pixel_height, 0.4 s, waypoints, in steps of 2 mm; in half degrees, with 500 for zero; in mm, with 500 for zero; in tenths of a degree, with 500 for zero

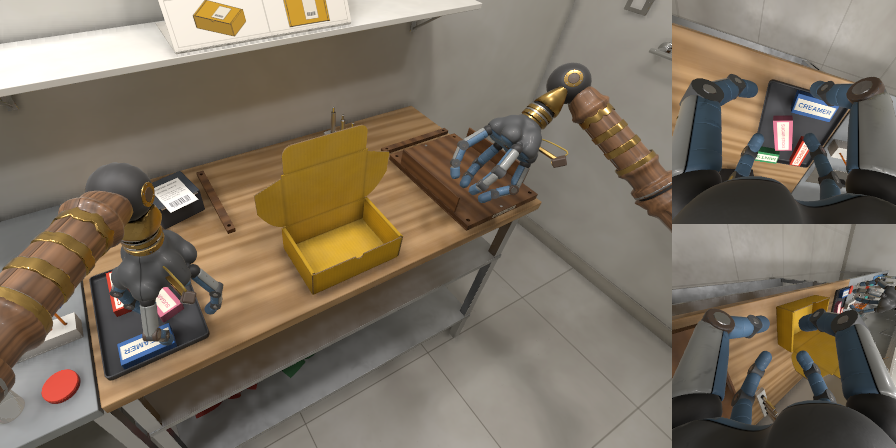R 326 563 684, -62 70 -35, -78 -50 37, 64, tips 0 -42 179, 42 0 179, 0 42 179, -42 0 178. L -283 639 397, 0 100 -1, 2 -1 -100, 104, tips 0 62 179, 62 0 179, 0 -62 179, -62 0 179. Base. Camera 1607, 2 72 70, 100 -3 0

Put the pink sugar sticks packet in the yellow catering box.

R471183522500500500501t500499500i500500500m500500500r500500500 L175305484500500500501t500500500i500500500m500500500r500500500 B530509500
